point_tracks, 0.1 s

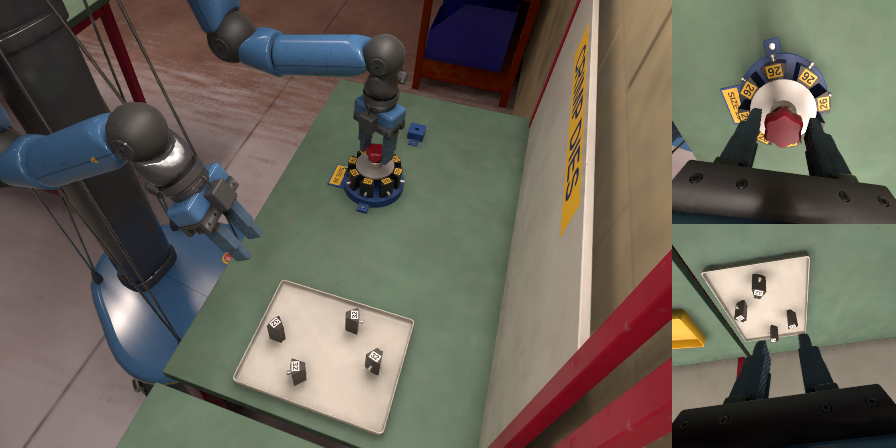R -139 28 733, 51 65 56, 28 -74 60, 34. L 87 -158 1019, 1 63 78, 74 52 -42, 50. Camera 800, 0 -63 -78
0: (191.8, 187.2, 0.665)
1: (237.7, 254.8, 0.716)
2: (251.5, 228.1, 0.749)
10: (379.3, 103.4, 0.926)
11: (388.3, 157.0, 1.004)
12: (363.0, 142.2, 1.034)

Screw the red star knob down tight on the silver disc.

0: (191.8, 187.2, 0.665)
1: (237.7, 254.8, 0.716)
2: (251.6, 228.1, 0.749)
10: (379.5, 102.8, 0.926)
11: (391.6, 151.9, 1.013)
12: (359.7, 146.0, 1.025)
